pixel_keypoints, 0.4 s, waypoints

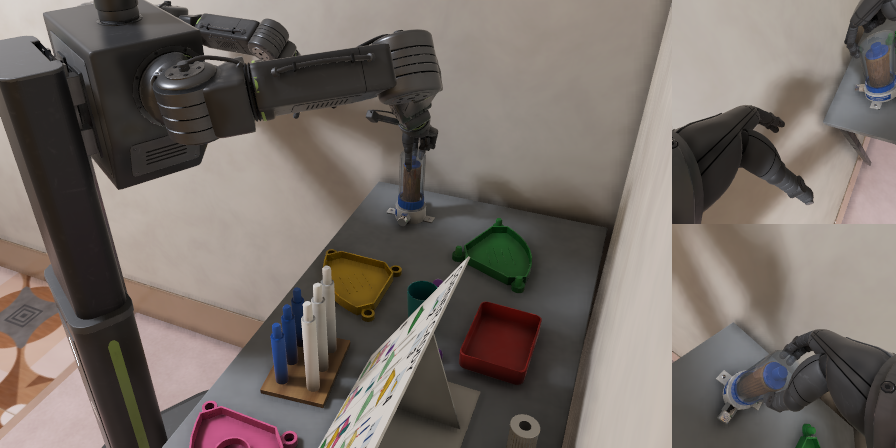R 170 -140 1394, 2 84 54, 39 -50 77, 50, tips 13 9 104, 20 72 105, 4 71 105, -8 34 48, -18 35 43. L -50 -267 1470, 3 83 56, -82 34 -46, 81, tips 13 11 103, 20 -89 104, 5 -89 105, -9 -34 56, -18 -32 50. Base. Camera 810, -3 -83 -55

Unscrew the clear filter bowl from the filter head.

R578327498581411503571395496t500519497i499484499m500488498r500500500l500500500 L475252500t500500500r500500500l500500500 B500500500
